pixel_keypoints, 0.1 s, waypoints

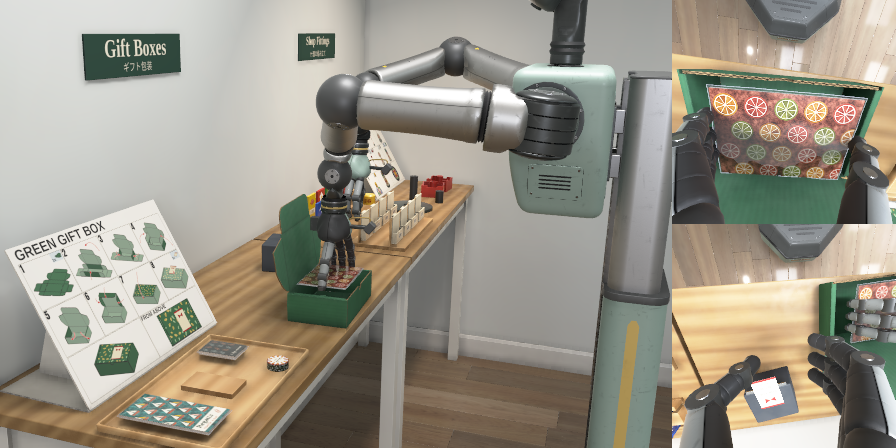R 43 -32 1899, -5 98 18, -33 15 -93, 54, tips 0 -37 145, 23 35 147, 0 35 146, -23 35 147. L -7 115 1712, -2 97 25, -28 23 -93, 126, tips 0 83 141, 23 -82 142, 0 -82 143, -23 -82 142. Base. Camera 1408, 2 -97 -25

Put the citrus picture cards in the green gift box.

R519410500520477502510484498t500500500i500501500m500501500r500500500 L493515504484605506501578502t500491504i500505502m500505502r500505502 B501500500
